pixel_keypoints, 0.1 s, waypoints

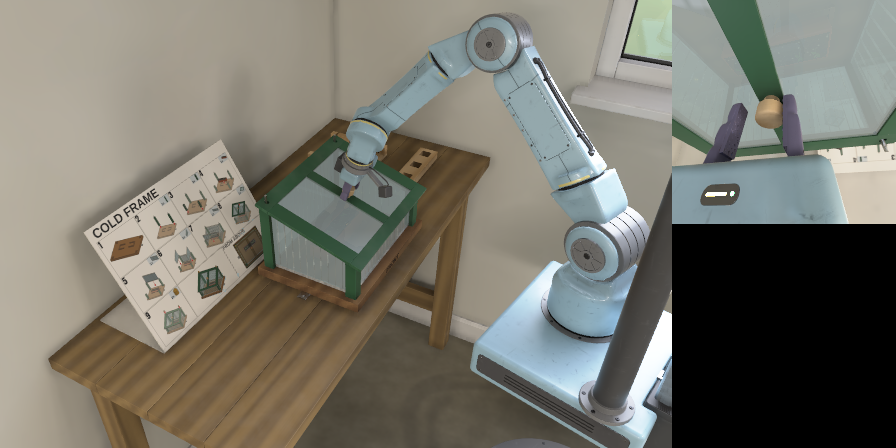R 23 -70 1480, -25 67 70, -49 53 -69, 44. Base. Camera 1018, -1 -80 -60

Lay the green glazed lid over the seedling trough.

R522392495514441496501460496 B500500500
